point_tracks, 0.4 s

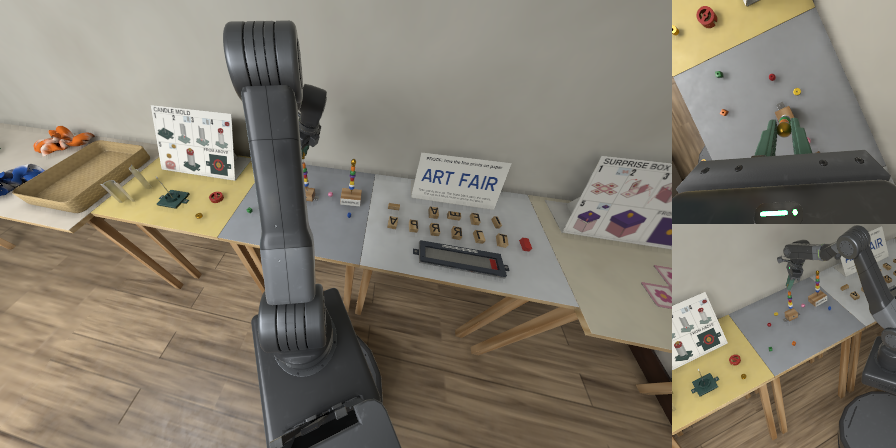R -132 -272 871, -29 45 84, 53 -66 53, 20. Base. Camera 733, 0 -63 -77
0: (306.8, 127.9, 0.769)
1: (298.0, 155.5, 0.860)
2: (304.2, 150.5, 0.881)
base: (0.000, 0.000, 0.000)

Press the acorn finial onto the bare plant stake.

0: (307.0, 131.8, 0.780)
1: (299.8, 157.4, 0.876)
2: (303.0, 154.7, 0.887)
